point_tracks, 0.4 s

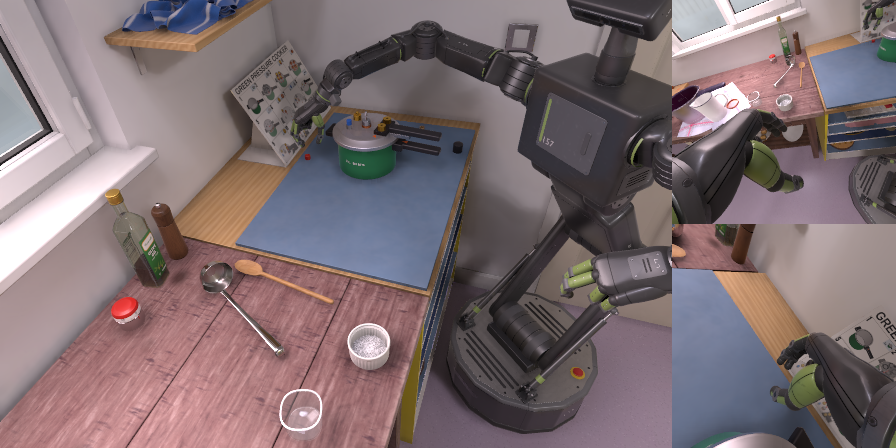R -80 -256 1401, 8 74 66, -99 11 0, 34, tips 15 22 124, 24 71 125, 6 72 125, -10 40 66, -22 39 59. L 420 102 728, 9 47 88, 99 -1 -10, 74, tips 15 -2 124, 23 -91 125, 6 -91 125, -10 -40 66, -21 -39 59. Base. Camera 877, -7 -74 -67
0: (304.4, 104.4, 1.321)
1: (317.9, 139.1, 1.401)
2: (300.4, 141.0, 1.401)
3: (0.015, 0.022, 0.124)
4: (0.024, 0.071, 0.125)
5: (0.006, 0.072, 0.125)
6: (-0.010, 0.040, 0.066)
7: (-0.022, 0.039, 0.059)
10: (633.0, 255.9, 0.623)
11: (628.0, 286.6, 0.724)
12: (566.2, 286.3, 0.733)
13: (0.015, -0.002, 0.124)
14: (0.023, -0.091, 0.125)
15: (0.006, -0.091, 0.125)
16: (-0.010, -0.040, 0.066)
17: (-0.021, -0.039, 0.059)
base: (0.000, 0.000, 0.000)

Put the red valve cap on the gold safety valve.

0: (301.1, 106.2, 1.402)
1: (313.5, 140.3, 1.476)
2: (297.6, 139.3, 1.488)
7: (-0.021, 0.039, 0.059)
10: (633.1, 256.1, 0.623)
11: (628.2, 286.7, 0.724)
12: (566.1, 286.3, 0.733)
14: (0.023, -0.091, 0.126)
